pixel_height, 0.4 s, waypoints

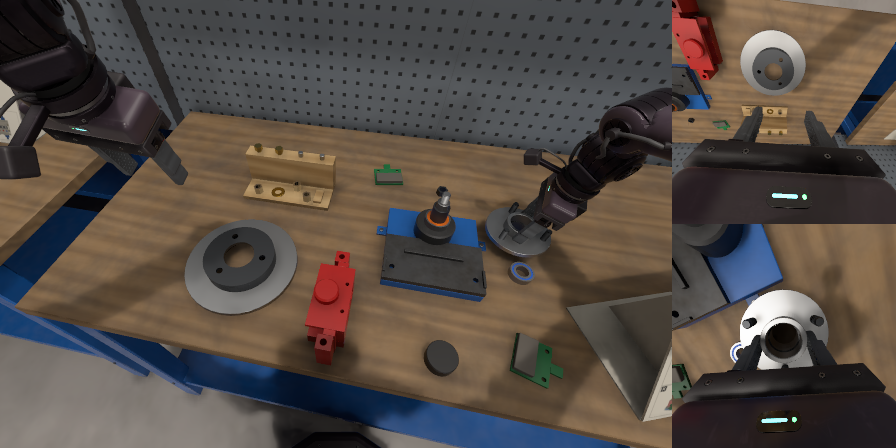R 399 521 422, -18 98 10, 50 0 87, 62. L -235 266 310, 0 96 29, -98 -6 20, 61. Base. Head 0 50. Camera 580, 0 77 63, 100 0 0

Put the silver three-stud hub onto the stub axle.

R529230059500476499490 L151168314 B500500500
